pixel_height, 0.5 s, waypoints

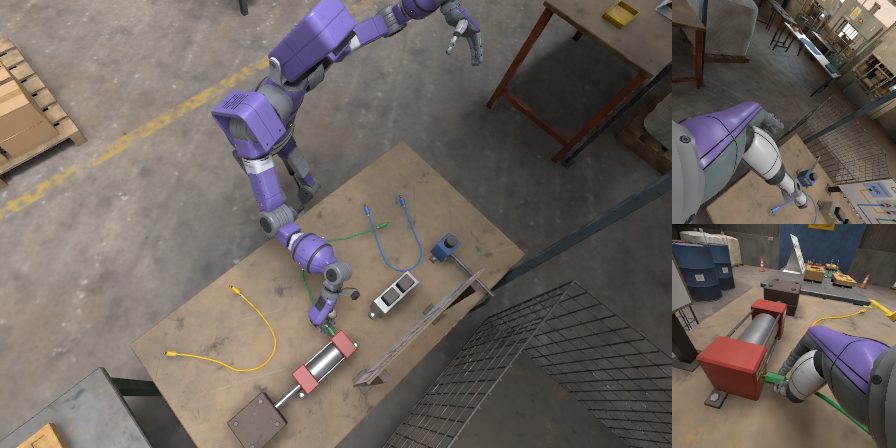R 60 1352 207, 27 89 -36, -79 0 -61, 4, tips 15 32 124, 16 56 125, 7 45 63, -10 43 56. L 455 890 964, -8 45 -89, -94 -33 -8, 96, tips 15 12 123, 21 -106 124, 4 -106 125, -13 -107 122. Base. Camera 1404, 6 92 40, 100 -6 0

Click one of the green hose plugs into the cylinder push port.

R332329052500500500496t508544476i512454464m500500500r500500500 L464055514 B500500500
